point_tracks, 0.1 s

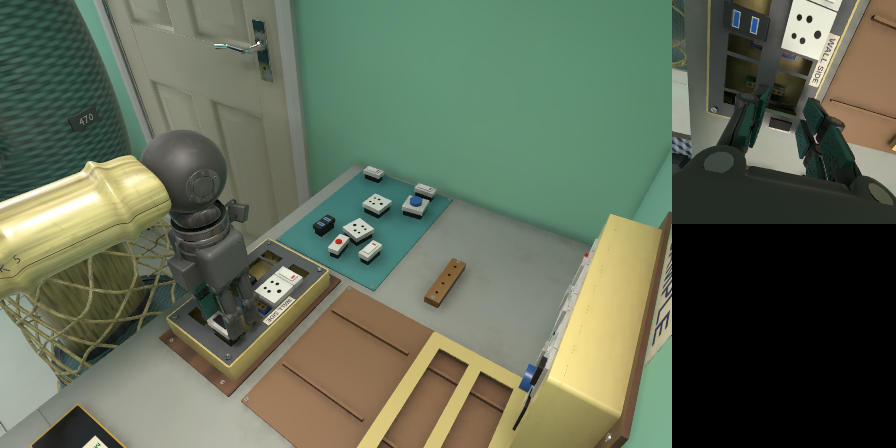R -151 122 576, 4 77 64, 80 36 -48, 43. Camera 1321, -4 -77 -64
0: (208.8, 247.1, 0.500)
1: (214.2, 299.2, 0.591)
2: (243.9, 319.6, 0.561)

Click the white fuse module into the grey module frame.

0: (208.7, 249.6, 0.503)
1: (216.3, 302.5, 0.592)
2: (241.2, 319.7, 0.566)
